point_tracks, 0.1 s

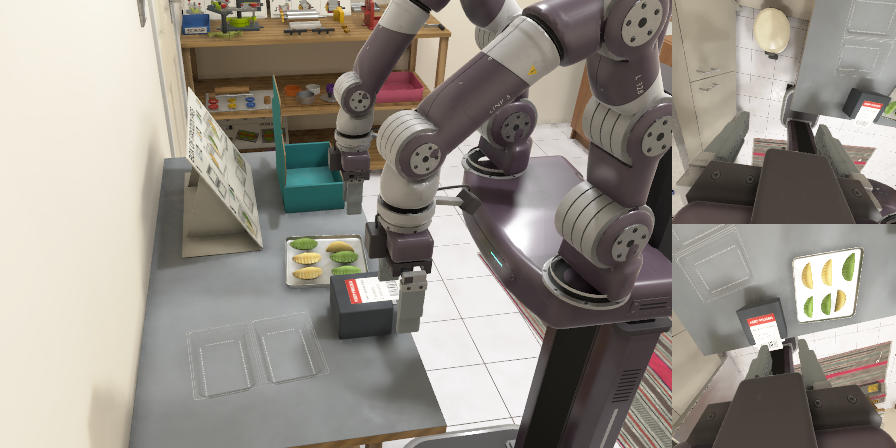R 32 -44 1213, -1 83 55, -12 -55 83, 39. L 82 97 820, -1 83 56, -16 -55 82, 94. Base. Camera 888, 1 -83 -56
0: (352.5, 145.6, 1.146)
1: (353.4, 208.6, 1.188)
2: (349.1, 193.0, 1.237)
10: (403.7, 220.5, 0.753)
11: (387.0, 269.3, 0.866)
12: (408.1, 325.1, 0.773)
base: (0.000, 0.000, 0.000)

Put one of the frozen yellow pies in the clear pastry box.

0: (344.6, 154.8, 1.205)
1: (344.6, 214.4, 1.248)
2: (341.3, 199.0, 1.297)
10: (403.2, 220.6, 0.753)
11: (386.8, 269.5, 0.866)
12: (407.8, 325.2, 0.773)
